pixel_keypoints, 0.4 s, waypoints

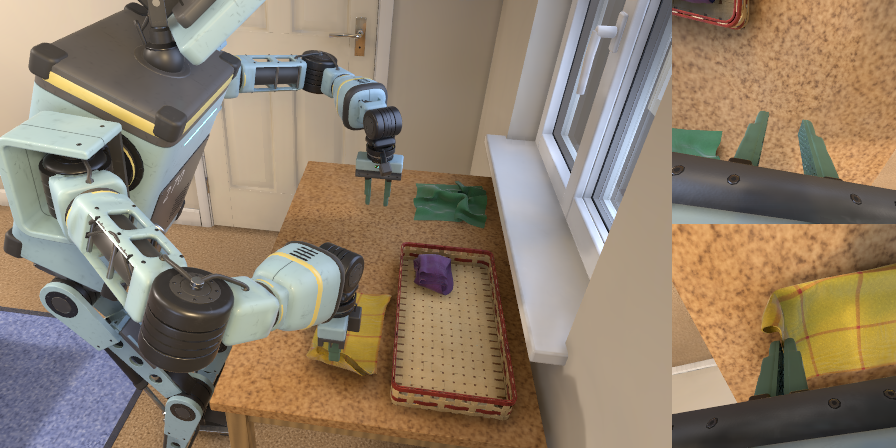R -2 244 982, -2 82 57, 16 -56 81, 3. L 104 -61 1311, -2 82 57, -99 -10 12, 34. Base. Camera 1561, 2 -82 -57

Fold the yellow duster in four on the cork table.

R509535562504623534507611540 L543399500 B500500500
